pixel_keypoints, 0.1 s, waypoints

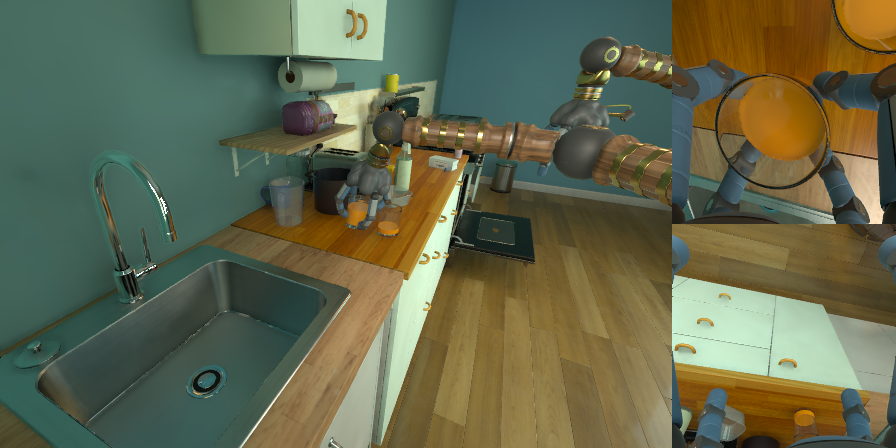R 659 -170 940, -2 90 43, -86 21 -47, 195, tips 0 -110 179, 109 0 179, 0 109 179, -109 0 179. L 66 -35 996, -24 73 64, 94 1 34, 66, tips 0 48 179, 49 -1 178, 0 -38 178, -46 -1 178. Camera 501, 2 -90 -44

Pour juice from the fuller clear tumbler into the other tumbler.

R740347499744405500704418500 L539430492537481486515479490t500479492i473502490m501526488r527501489
